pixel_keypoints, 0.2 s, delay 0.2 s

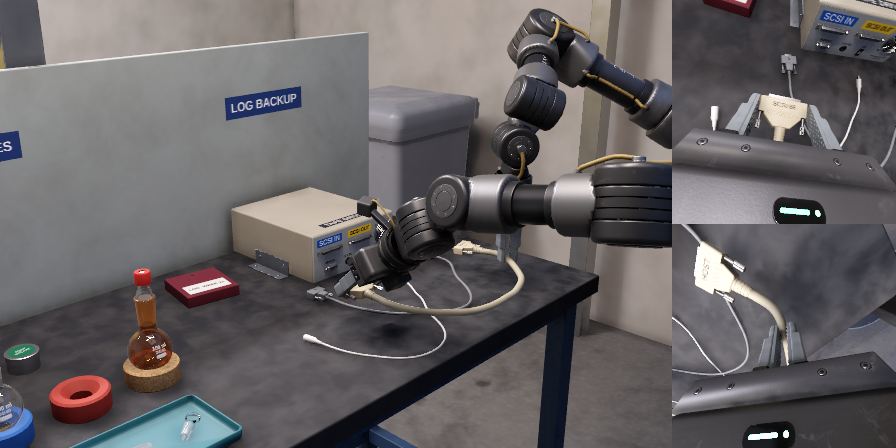R 315 57 1415, 1 95 32, 98 -7 16, 10. L 38 98 1270, -43 44 79, 81 -21 56, 63. Camera 575, -2 -95 -32

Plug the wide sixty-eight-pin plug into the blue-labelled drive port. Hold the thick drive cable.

R660424554650514552663513552 L559510552538550544506565547
